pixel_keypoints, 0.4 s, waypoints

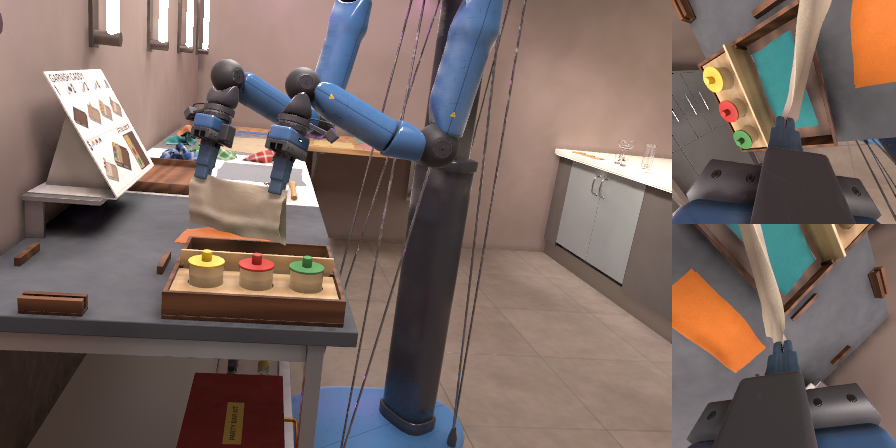R -293 -111 1281, -24 97 -4, -37 -13 -92, 2. L -122 -73 1207, -24 97 -4, 37 13 92, 2. Base. Camera 1286, 10 -96 -26

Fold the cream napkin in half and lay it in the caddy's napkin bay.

R378351463370434460365430453 L463366496455451493451449487 B500500500
